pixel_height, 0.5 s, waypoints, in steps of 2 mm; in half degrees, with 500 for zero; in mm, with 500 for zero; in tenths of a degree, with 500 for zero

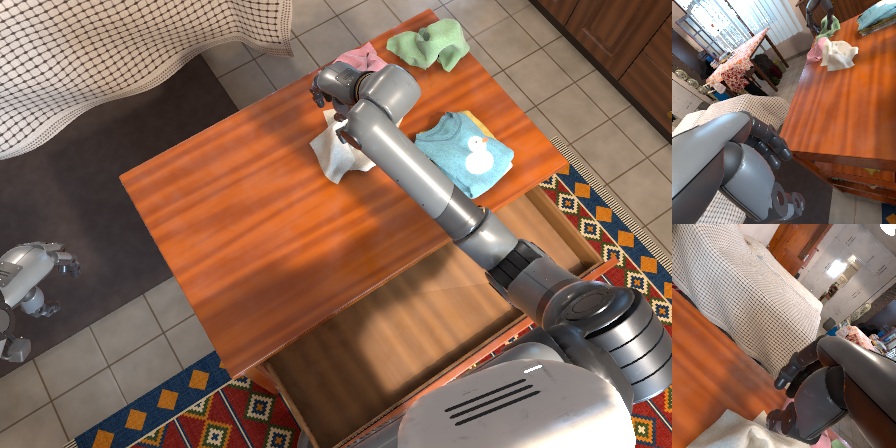R -18 892 580, -9 99 12, -63 -15 76, 25, tips 17 26 124, 25 67 125, 6 67 125, -14 68 121. L -430 817 212, -1 100 1, -25 1 -97, 40, tips 17 -19 123, 26 -75 125, 6 -75 125, -15 -76 121. Base. Camera 1834, -1 93 36, 100 1 0

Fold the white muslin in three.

R330128435493497494511t500494500i500506500m500505500r500506500 L059287508500500500501t500500500i500500500m500500500r500500500
